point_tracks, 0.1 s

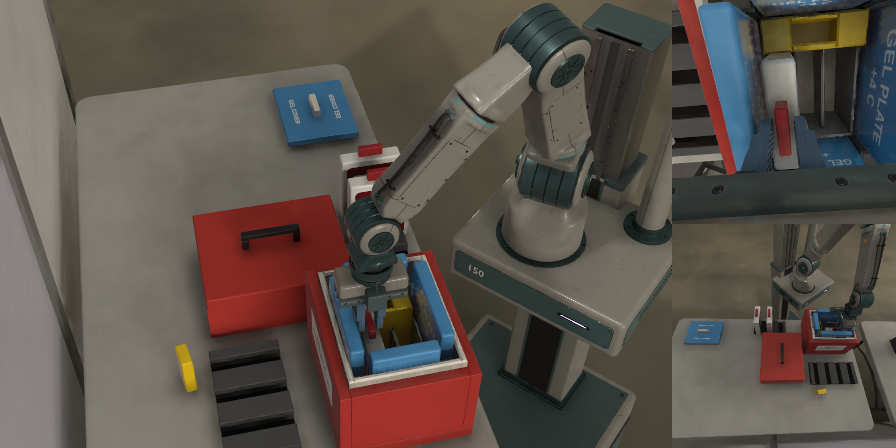R 56 161 1521, 1 71 70, 98 -16 15, 20. Base. Camera 1391, -1 -71 -70
0: (370.0, 271.3, 1.436)
1: (357.0, 322.2, 1.518)
2: (380.2, 318.0, 1.524)
base: (0.000, 0.000, 0.000)

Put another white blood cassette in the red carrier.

0: (370.4, 256.8, 1.417)
1: (357.1, 309.0, 1.499)
2: (380.7, 305.0, 1.505)
